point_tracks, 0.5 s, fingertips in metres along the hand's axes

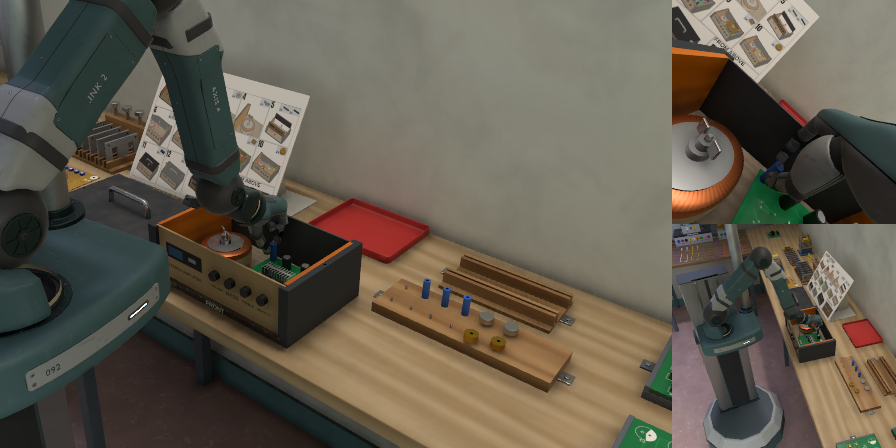R -120 36 1287, 5 76 65, 56 -56 61, 6, tips 15 32 124, 16 63 126, 6 44 66. Base. Camera 722, 5 -88 -48
0: (263.4, 191.6, 1.209)
1: (266.3, 246.4, 1.279)
2: (275.0, 238.3, 1.295)
3 thumb: (0.015, 0.032, 0.124)
4 index: (0.016, 0.063, 0.126)
5 middle: (0.006, 0.044, 0.066)
base: (0.000, 0.000, 0.000)

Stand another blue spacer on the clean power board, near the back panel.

0: (263.6, 169.9, 1.190)
1: (266.5, 226.9, 1.259)
2: (275.7, 218.5, 1.276)
3 thumb: (0.015, 0.031, 0.124)
5 middle: (0.006, 0.043, 0.073)
